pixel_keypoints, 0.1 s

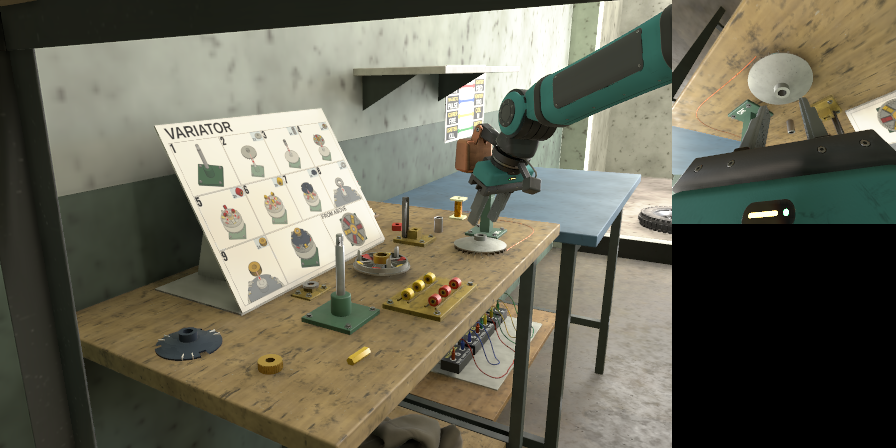R 293 -15 1090, -19 78 60, -87 14 -46, 42. Camera 344, -2 -97 -26

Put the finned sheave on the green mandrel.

R666424507
